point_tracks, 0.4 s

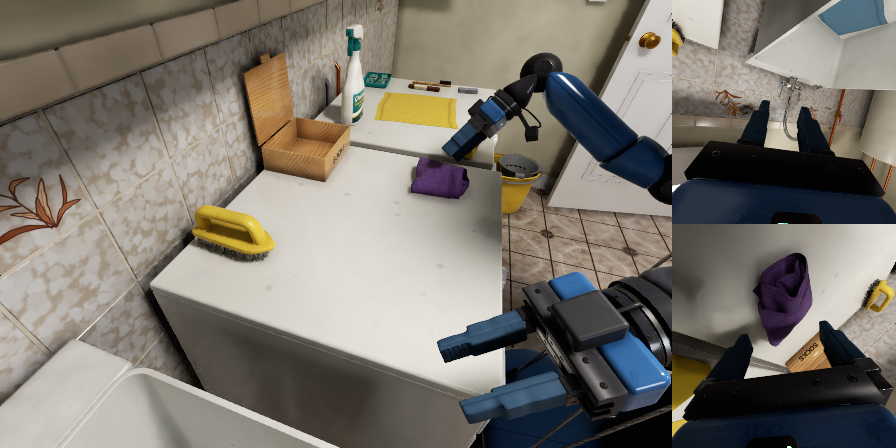R 272 -167 793, -66 64 40, -48 5 -88, 94. L 109 129 290, -91 37 17, 13 67 -73, 40. Base. Camera 1308, 0 -76 -65
0: (497.1, 110.7, 0.746)
1: (457.2, 153.8, 0.843)
2: (448.5, 147.3, 0.743)
10: (613.1, 330.7, 0.270)
11: (479.9, 414.2, 0.268)
12: (450.4, 342.8, 0.313)
base: (0.000, 0.000, 0.000)

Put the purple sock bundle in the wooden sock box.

0: (503.8, 103.4, 0.673)
1: (461.4, 138.2, 0.794)
2: (453.6, 155.5, 0.708)
10: (613.1, 331.2, 0.270)
11: (479.8, 414.8, 0.268)
12: (450.2, 343.3, 0.312)
